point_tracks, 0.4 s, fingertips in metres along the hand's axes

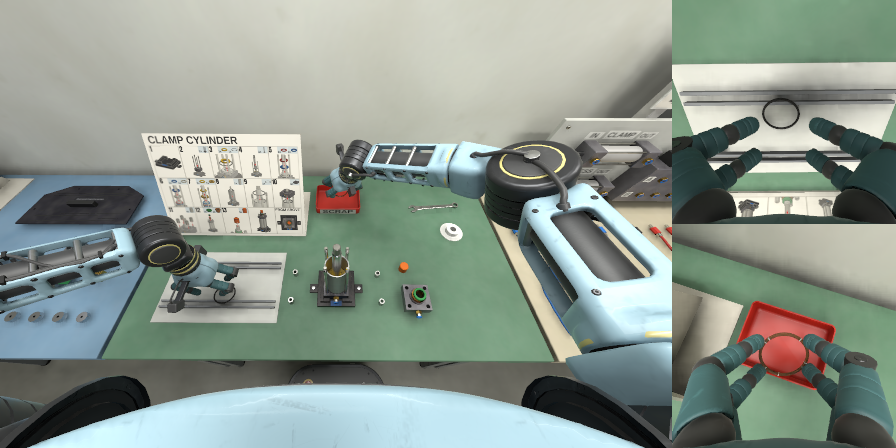R 13 -116 731, -16 12 98, 95 -26 19, 39, tips 19 -28 131, 19 28 131, -19 28 131, -19 -28 131. L -302 156 572, 0 58 82, -100 -2 1, 44, tips 18 30 114, 19 -30 114, -19 -30 115, -19 30 114. Base. Head 0 54. Camera 620, 0 -58 -81
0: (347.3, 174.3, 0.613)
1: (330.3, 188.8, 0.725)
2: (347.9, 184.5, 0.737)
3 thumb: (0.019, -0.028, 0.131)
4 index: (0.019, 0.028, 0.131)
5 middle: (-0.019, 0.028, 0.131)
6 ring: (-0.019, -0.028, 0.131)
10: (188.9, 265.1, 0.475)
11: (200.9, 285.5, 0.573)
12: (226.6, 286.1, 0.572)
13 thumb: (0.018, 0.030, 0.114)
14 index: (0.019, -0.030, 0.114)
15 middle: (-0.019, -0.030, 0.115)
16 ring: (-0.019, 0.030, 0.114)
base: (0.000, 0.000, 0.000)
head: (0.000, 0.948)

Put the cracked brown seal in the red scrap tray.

0: (338.6, 185.0, 0.660)
1: (330.1, 194.7, 0.778)
2: (343.3, 193.9, 0.780)
3 thumb: (0.019, -0.026, 0.130)
4 index: (0.019, 0.023, 0.130)
5 middle: (-0.019, 0.022, 0.130)
6 ring: (-0.019, -0.023, 0.130)
10: (188.8, 265.0, 0.475)
11: (200.8, 285.4, 0.573)
12: (226.4, 286.0, 0.573)
13 thumb: (0.018, 0.031, 0.115)
14 index: (0.019, -0.031, 0.114)
15 middle: (-0.019, -0.030, 0.114)
16 ring: (-0.019, 0.031, 0.114)
